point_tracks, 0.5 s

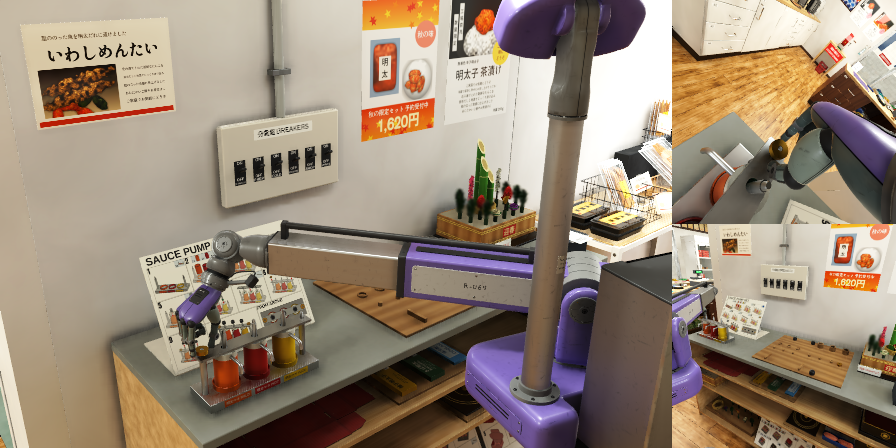R -297 273 1472, 1 93 36, -66 28 -70, 16, tips 15 22 122, 15 72 123, 7 36 86, -9 31 78, -18 32 70. Base. Camera 925, 0 -93 -36
0: (196.2, 297.8, 1.429)
1: (207.4, 342.9, 1.485)
2: (194.2, 349.6, 1.459)
3: (0.015, 0.022, 0.122)
4: (0.015, 0.072, 0.123)
5: (0.007, 0.036, 0.086)
6: (-0.009, 0.031, 0.078)
7: (-0.018, 0.032, 0.070)
base: (0.000, 0.000, 0.000)

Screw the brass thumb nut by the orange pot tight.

0: (195.6, 298.0, 1.428)
1: (205.5, 344.0, 1.481)
2: (195.1, 349.1, 1.461)
3: (0.015, 0.030, 0.122)
4: (0.015, 0.069, 0.123)
5: (0.006, 0.037, 0.086)
6: (-0.009, 0.032, 0.078)
7: (-0.018, 0.033, 0.069)
